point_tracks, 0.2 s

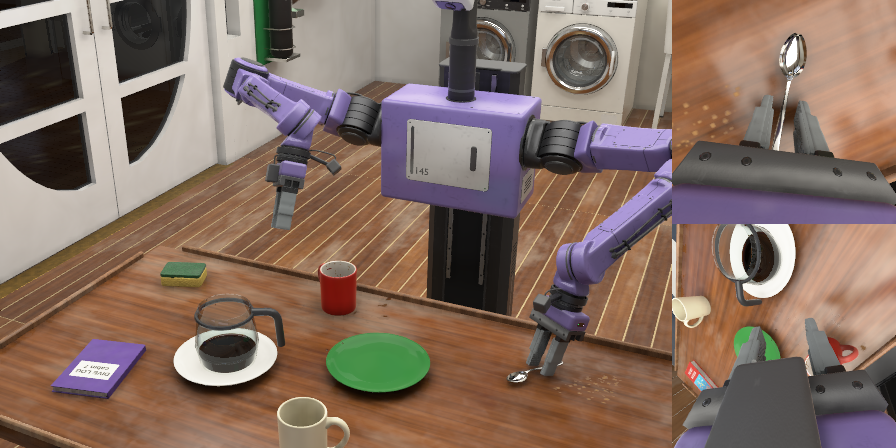R -111 -2 1646, -17 98 -3, -23 -1 97, 50. L 390 265 1536, -29 93 24, -51 -36 78, 28. Camera 897, -2 -91 -41
0: (290.4, 164.0, 1.649)
1: (283.0, 222.3, 1.611)
2: (277.4, 221.8, 1.680)
10: (563.0, 305.9, 1.507)
11: (531.6, 356.8, 1.555)
12: (549.6, 369.4, 1.517)

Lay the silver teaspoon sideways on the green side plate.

0: (290.4, 163.9, 1.649)
1: (283.0, 222.2, 1.611)
2: (277.4, 221.8, 1.680)
10: (563.2, 307.3, 1.507)
11: (531.7, 358.0, 1.555)
12: (549.7, 370.7, 1.518)
